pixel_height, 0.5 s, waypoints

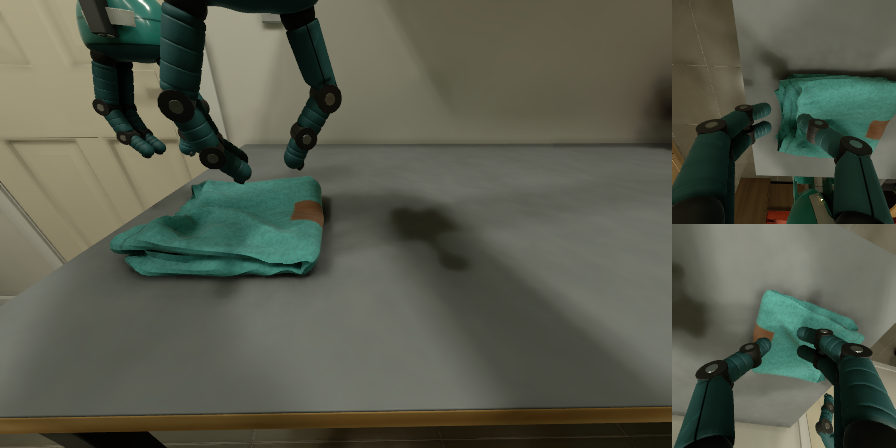R -57 47 187, -7 99 14, -92 -1 -39, 28, tips 0 -23 145, 12 22 146, -12 22 146. L -217 62 302, -1 100 -5, 100 1 0, 28, tips 0 23 146, 12 -22 147, -12 -22 147. Base. Head 0 32. Camera 161, 0 52 85, 100 0 0

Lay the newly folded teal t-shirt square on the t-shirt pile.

R277154111496501504501t500499500i500501500m500500500 L264133108501501507501t500500500i500500500m500499500 B500500500 E499499
